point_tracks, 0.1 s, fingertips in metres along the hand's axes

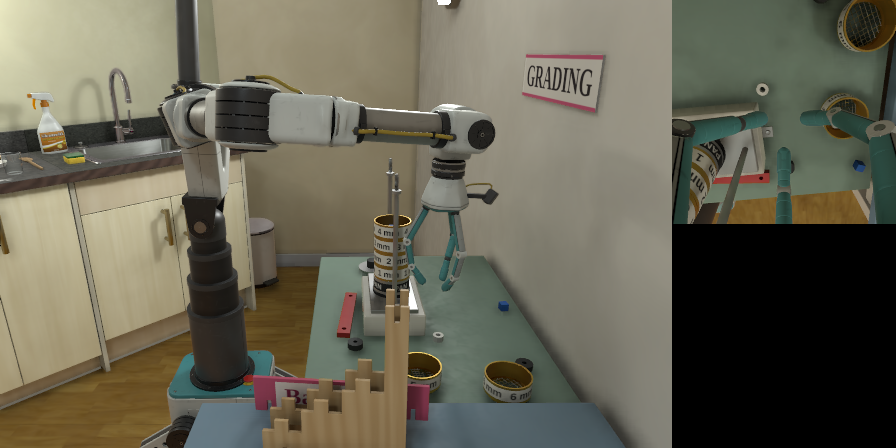R 195 107 955, -3 95 30, -59 22 -78, 39, tips 0 -26 200, 23 13 200, -23 13 199. Base. Camera 569, -2 -95 -33
0: (442.0, 219.1, 0.919)
1: (442.4, 274.0, 0.978)
2: (429.3, 283.5, 0.931)
3 thumb: (0.000, -0.026, 0.200)
4 index: (0.023, 0.013, 0.200)
5 middle: (-0.023, 0.013, 0.199)
base: (0.000, 0.000, 0.000)

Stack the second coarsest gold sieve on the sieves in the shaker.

0: (432.6, 251.5, 0.880)
1: (436.0, 304.7, 0.945)
2: (420.5, 319.8, 0.889)
3 thumb: (0.000, -0.034, 0.200)
4 index: (0.030, 0.017, 0.199)
5 middle: (-0.029, 0.017, 0.199)
